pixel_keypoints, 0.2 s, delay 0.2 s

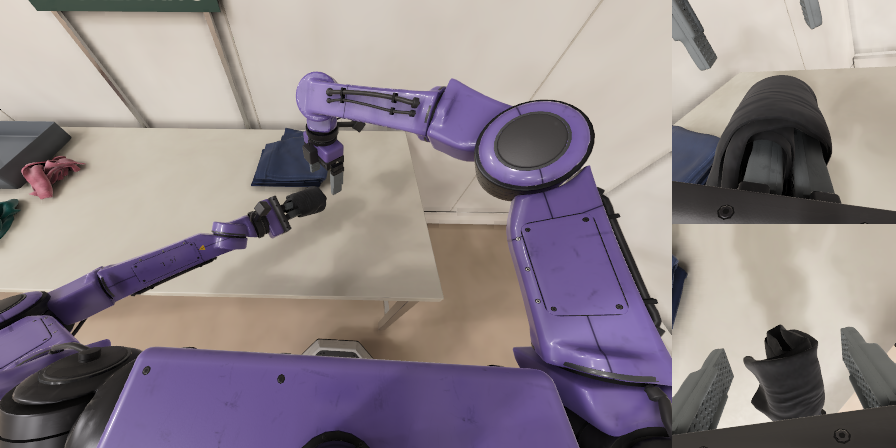R -28 -123 602, 0 54 84, 59 68 -44, 89. L -84 -54 633, 80 -39 46, 44 90 1, 10. Base. Head 3 57. Camera 1486, 0 -54 -84

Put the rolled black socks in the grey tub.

R474384509466421510490460505 L429494500470475500468464500 B500500500
